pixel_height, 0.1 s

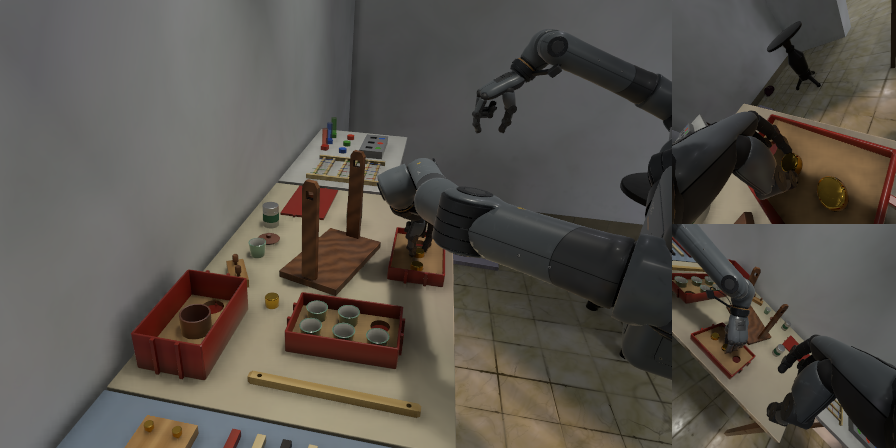R 398 331 1196, 1 100 1, -100 1 1, 28, tips 17 15 123, 26 76 125, 6 43 74, -13 40 67. L 226 602 1046, -1 100 0, -67 0 -74, 13, tips 17 -25 123, 25 -65 125, 6 -44 67, -13 -41 60. Base. Camera 636, 2 46 89, 100 -4 0

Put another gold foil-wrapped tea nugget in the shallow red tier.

R489126305500500500501t499500500i500500500m500500500r500500499 L417247035500500500499t500500500m500500500r500500500
